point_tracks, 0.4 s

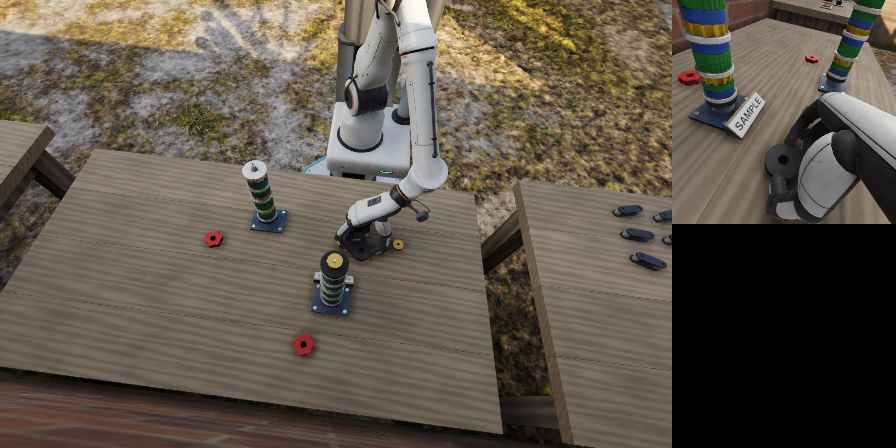R 74 81 930, -8 81 58, -99 -11 2, 31, tips 22 30 160, 23 103 162, 9 62 97, -14 57 87, -30 57 78. Base. Camera 853, 4 -49 -87
0: (365.8, 217.1, 0.860)
1: (368.7, 251.7, 0.929)
2: (351.5, 249.7, 0.930)
3: (0.022, 0.030, 0.160)
4: (0.023, 0.103, 0.162)
5: (0.009, 0.062, 0.097)
6: (-0.014, 0.057, 0.087)
7: (-0.030, 0.057, 0.078)
base: (0.000, 0.000, 0.000)

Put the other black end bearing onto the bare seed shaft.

0: (364.9, 211.3, 0.837)
1: (364.8, 247.0, 0.906)
2: (352.5, 245.3, 0.907)
3: (0.023, 0.041, 0.158)
4: (0.024, 0.094, 0.159)
5: (0.009, 0.062, 0.091)
6: (-0.015, 0.058, 0.081)
7: (-0.030, 0.058, 0.074)
